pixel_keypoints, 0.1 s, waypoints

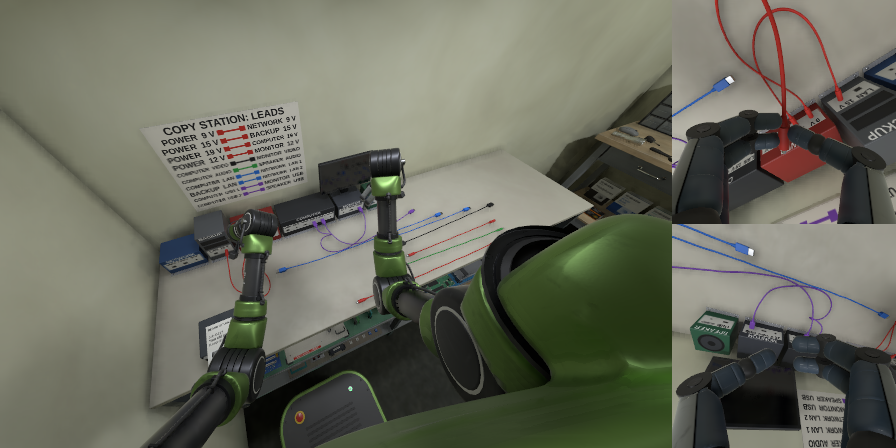R 125 -91 798, -22 46 86, -68 56 -47, 16, tips 0 -17 130, 12 16 131, -12 16 131. L -307 83 795, -16 46 87, -95 -31 -1, 6, tips 0 12 128, 12 -11 130, -12 -11 131. Base. Head -24 50. Camera 1661, 0 -64 -77

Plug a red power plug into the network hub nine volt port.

R547429499536458497532463503t500499501i500500500m500501500 L404508538413529535416532531t500497498i500502499m500503499 B500500500
